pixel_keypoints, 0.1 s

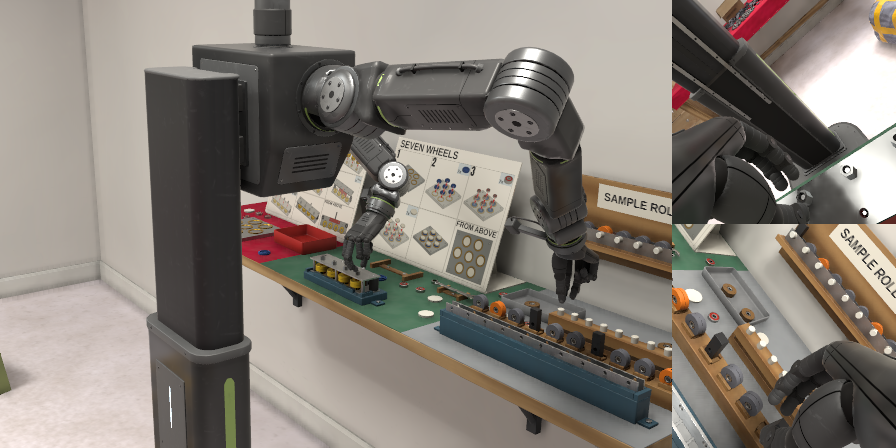R 394 120 1414, 0 96 26, 60 -21 77, 16, tips 12 25 104, 20 54 105, 5 54 106, -8 33 55, -18 33 50. L 48 88 1795, 0 96 27, 72 -18 67, 18, tips 13 -24 104, 20 -55 105, 6 -54 106, -9 -34 53, -18 -33 49. Base. Camera 640, 1 -96 -27

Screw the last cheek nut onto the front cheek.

R732502500722608498731597501t500500500i500500500m500500500r500500500l500500500 L522479501522554505520563496t500500500i500499500m500500500r500500502l501500500 B500500500
